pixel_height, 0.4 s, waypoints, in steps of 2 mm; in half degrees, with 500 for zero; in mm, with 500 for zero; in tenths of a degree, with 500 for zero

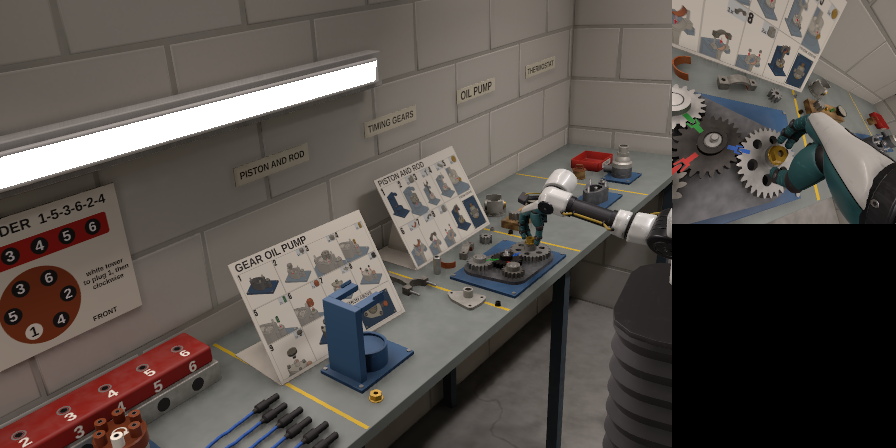R 512 799 1720, -1 100 0, -28 0 96, 38, tips 15 21 124, 24 74 125, 6 74 125, -10 40 59, -22 41 53. Base. Camera 1695, -3 38 93, 100 9 0

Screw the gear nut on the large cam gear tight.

R524239449500500500501t500499500i500499500m500500500r500500504l501498506 B500500500
